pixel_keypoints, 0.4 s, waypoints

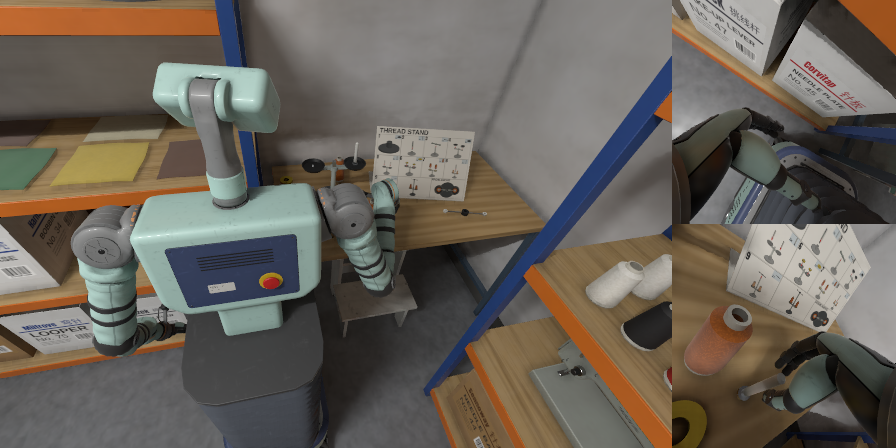R 201 -33 1190, -5 71 70, 65 -51 56, 29, tips 13 19 104, 20 60 105, 5 60 105. L -534 396 1196, 84 16 52, 54 -33 -78, 81, tips 13 10 103, 18 -89 104, 3 -89 105. Base. Camera 1657, 6 -71 -70

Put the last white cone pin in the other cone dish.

R557452504548491507554484502t500502500i500499500m500498500 L325654500 B500500500
